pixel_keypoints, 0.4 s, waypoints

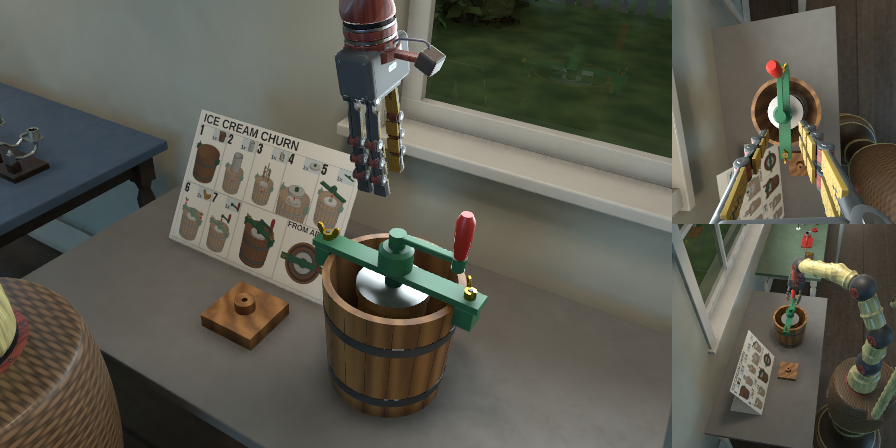R 66 -76 818, 14 79 60, -56 56 -61, 48. Base. Camera 809, 2 -83 -56

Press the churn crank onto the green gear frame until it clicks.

R494252451534353455508398460 B500500500
